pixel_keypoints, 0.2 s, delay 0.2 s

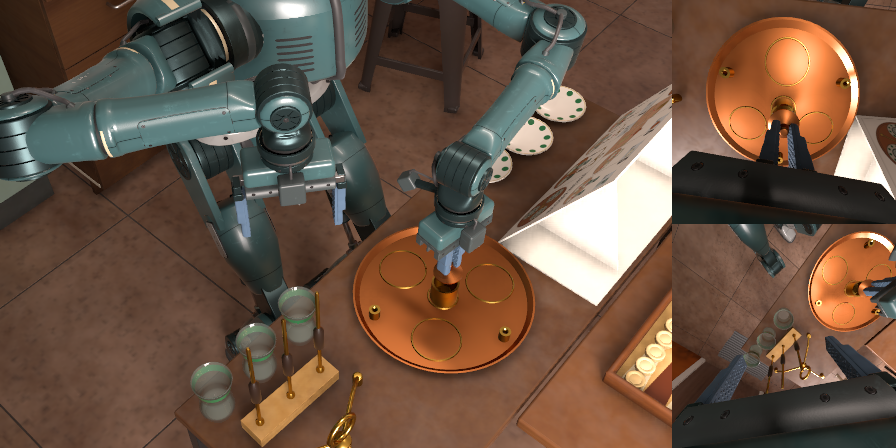R -58 -6 1096, 1 65 76, 99 -13 10, 110. L 174 58 1283, 1 63 77, 76 -50 40, 12. Base. Camera 1119, -1 -64 -77

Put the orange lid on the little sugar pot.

R450395500 L617497516616563514603576516 B500500500
